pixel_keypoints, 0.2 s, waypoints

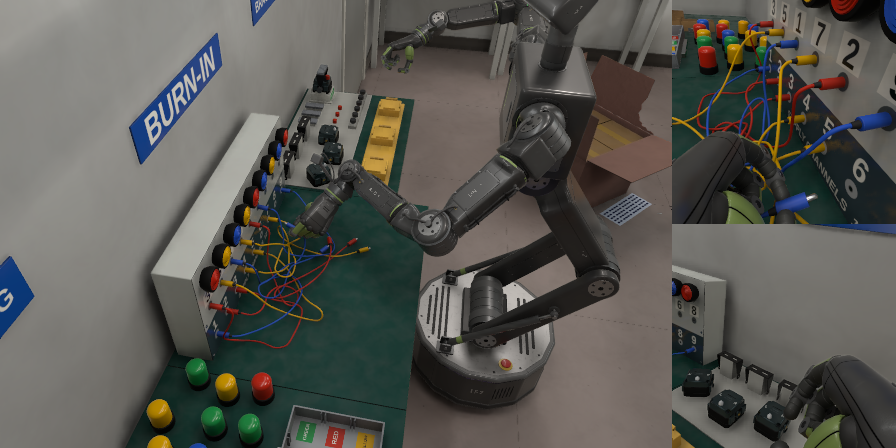R 191 -501 1736, -25 95 17, -95 -20 -24, 10, tips 18 29 106, 18 65 108, 7 43 74, -10 41 66, -21 39 59. L -118 17 1413, -66 45 60, 23 -64 73, 0, tips 18 -35 106, 20 -56 108, 7 -45 63, -10 -42 56, -22 -42 51. Base. Camera 1030, 1 -74 -67

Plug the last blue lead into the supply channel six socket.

R566219499561275500551271499t500500500i500500500m500500500r500499501l501500499 L475487507448515504446520509t501493497i501508496m500500500r501501501l501501502 B500499500
